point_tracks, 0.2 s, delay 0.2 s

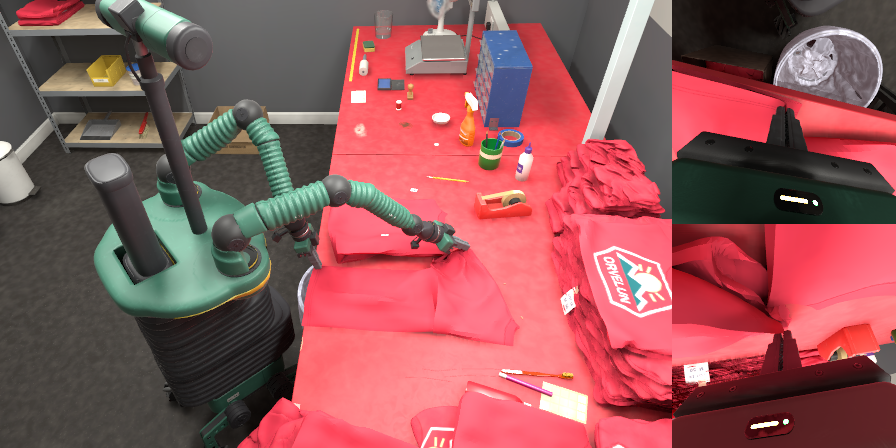R 448 75 1712, 79 28 55, -27 -64 72, 3. L -64 139 1691, 32 71 62, 8 -68 73, 2. Base. Camera 1275, -5 -73 -68
0: (440.7, 235.5, 1.647)
1: (465.4, 246.8, 1.704)
2: (462.5, 242.4, 1.720)
10: (303.7, 239.2, 1.616)
11: (316.8, 261.1, 1.699)
12: (316.1, 265.8, 1.683)
base: (0.000, 0.000, 0.000)

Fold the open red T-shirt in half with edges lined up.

0: (439.2, 234.8, 1.652)
1: (463.8, 245.8, 1.711)
2: (461.2, 241.9, 1.725)
10: (303.7, 239.1, 1.616)
11: (316.7, 261.2, 1.698)
12: (316.1, 265.5, 1.684)
